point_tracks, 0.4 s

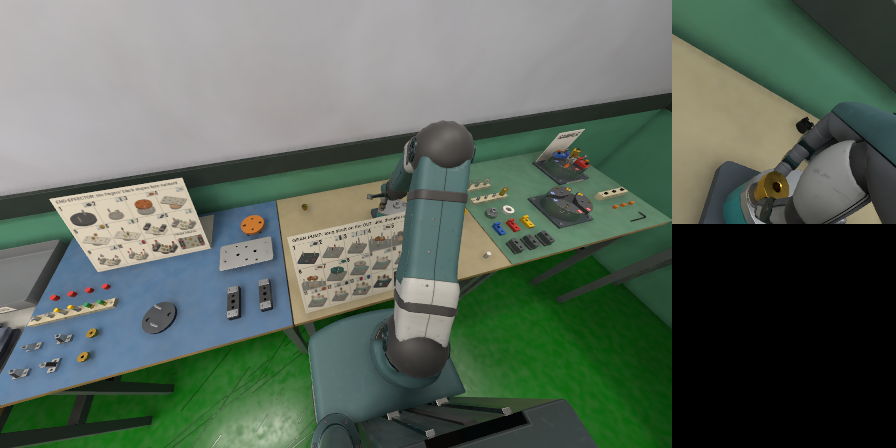R 202 -86 969, 0 60 80, 13 -79 60, 13, tips 15 27 125, 15 65 125, 7 45 69. Base. Camera 818, 0 -60 -80
0: (386.9, 182.4, 0.873)
1: (381.6, 206.0, 0.959)
2: (381.7, 200.4, 0.979)
3: (0.015, 0.027, 0.125)
4: (0.015, 0.065, 0.125)
5: (0.007, 0.045, 0.069)
base: (0.000, 0.000, 0.000)

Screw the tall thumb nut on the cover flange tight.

0: (386.8, 182.4, 0.873)
1: (381.6, 206.3, 0.958)
2: (381.7, 200.1, 0.980)
3: (0.004, 0.025, 0.125)
4: (0.026, 0.067, 0.125)
base: (0.000, 0.000, 0.001)
